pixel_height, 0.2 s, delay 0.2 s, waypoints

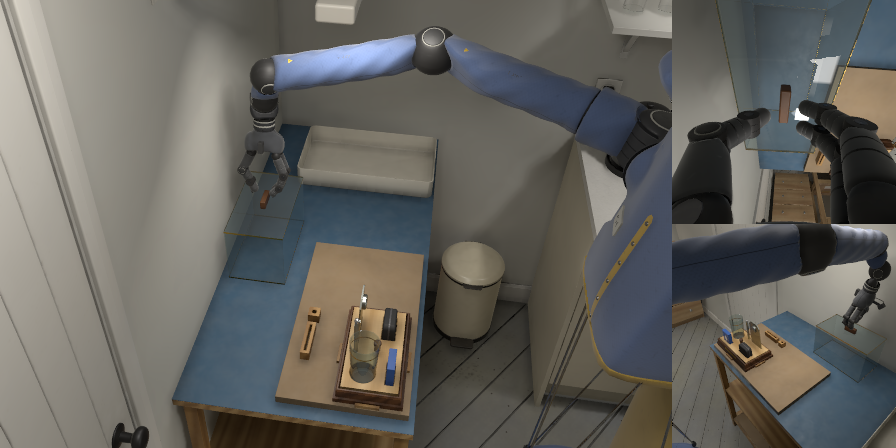R -186 1225 1567, -3 98 -21, 99 0 -15, 35, tips 0 -29 176, 15 28 178, -15 28 178. Base. Camera 1463, 1 66 75, 100 -2 0

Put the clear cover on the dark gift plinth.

R264190223501499500501t500501500i500500500m500499500 B500500500
